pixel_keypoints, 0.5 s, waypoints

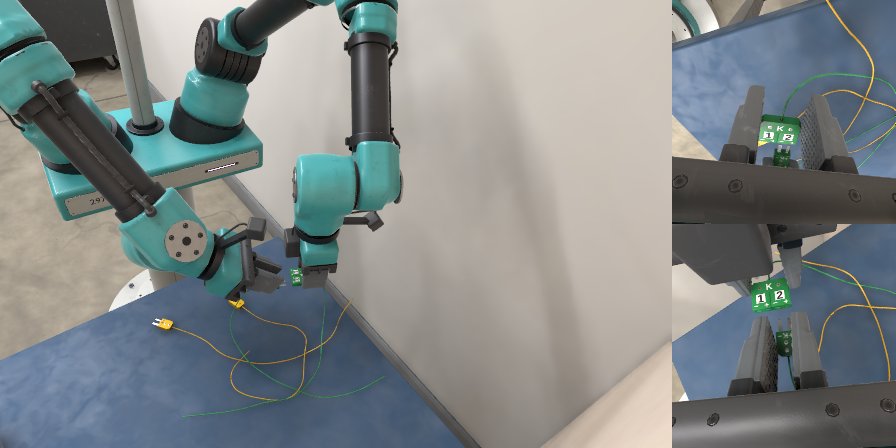R -107 87 721, 74 35 58, 20 70 -68, 15. L -41 80 748, -11 71 69, 21 70 -69, 32. Camera 1486, 12 -71 -69

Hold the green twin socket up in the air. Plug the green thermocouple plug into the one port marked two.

R375541503440566499442586506 L481493500477585504472555496
